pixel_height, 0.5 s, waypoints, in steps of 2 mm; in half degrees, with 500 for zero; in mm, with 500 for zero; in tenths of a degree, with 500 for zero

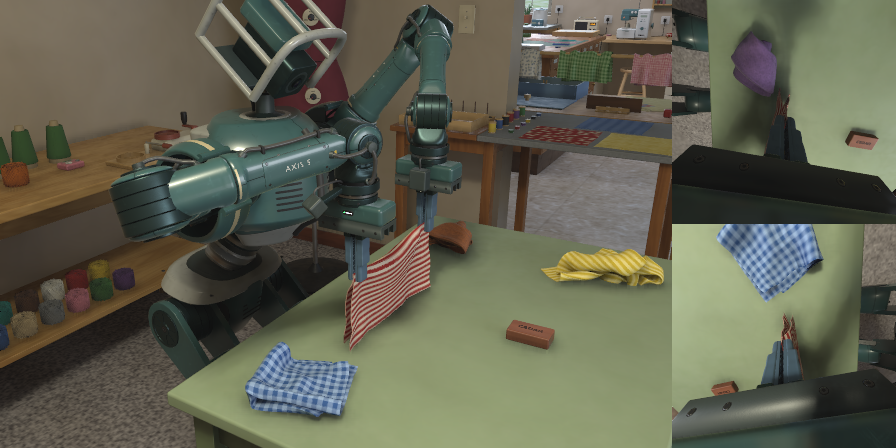R 27 425 914, 1 100 2, -84 0 55, 2. L 159 423 1117, -1 100 1, 83 2 -55, 3. Base. Camera 1362, -1 35 94, 100 2 0

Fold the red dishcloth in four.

R384289459506500509498 L448238460506500510497 B500500500
